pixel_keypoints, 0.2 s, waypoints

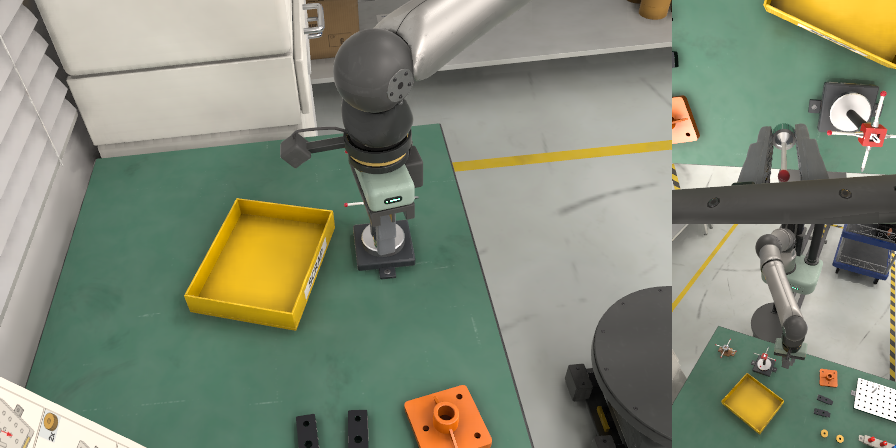R 55 13 788, 8 71 70, -21 -68 71, 20. Camera 696, -8 -71 -70

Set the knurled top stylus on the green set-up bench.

R543462493548583503546564485
